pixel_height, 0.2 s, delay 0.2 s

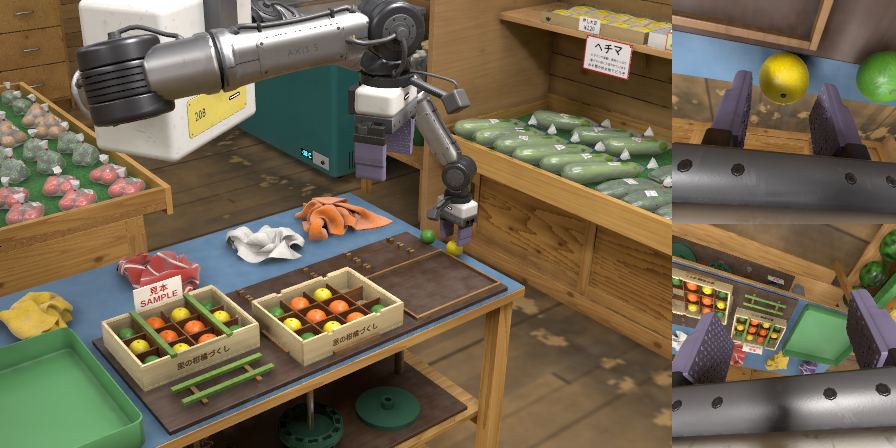R 64 411 1056, 0 100 0, -40 0 -92, 94. L 298 962 1918, 0 100 0, -60 0 80, 49. Base. Camera 1019, 0 44 90, 100 0 0

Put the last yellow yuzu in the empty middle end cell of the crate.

R384155608 L454241039500500500500 B500500500
